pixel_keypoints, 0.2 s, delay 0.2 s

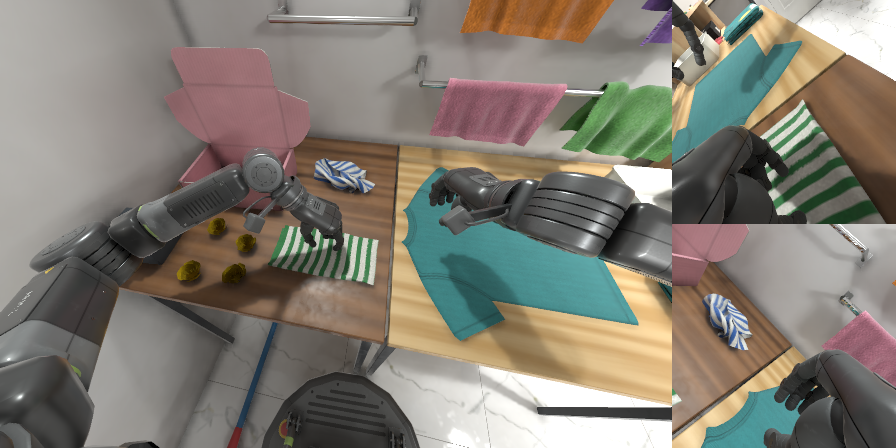R 206 -27 459, -2 39 92, -15 -91 39, 27, tips 15 25 124, 21 68 125, 4 68 125, -12 68 121, -27 70 109. L -27 49 548, 2 62 79, -98 -14 14, 24, tips 15 -20 124, 16 -74 125, 6 -44 74, -10 -40 66, -22 -39 60. Base. Head 8 42. Camera 1251, -2 -62 -79

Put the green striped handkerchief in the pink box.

R637425500607492503599465498t500501500i500500500m500500500r500500500l499500500 L485483509480530507495535509t500500500i500500500m499500500r499500500l500500500 B500500500
